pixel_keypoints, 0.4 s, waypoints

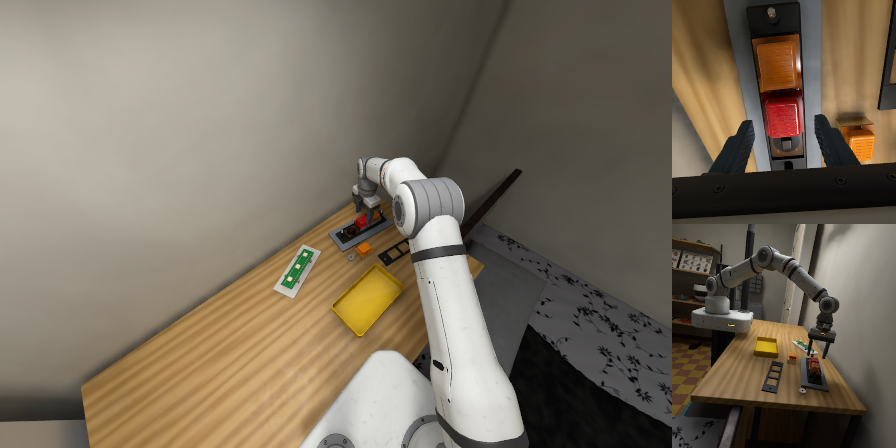R 110 -36 892, 0 65 76, 54 64 -55, 59. Base. Head 45 50. Camera 1633, 0 -64 -77

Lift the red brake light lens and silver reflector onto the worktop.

R528464541520486536532504538 B500500500
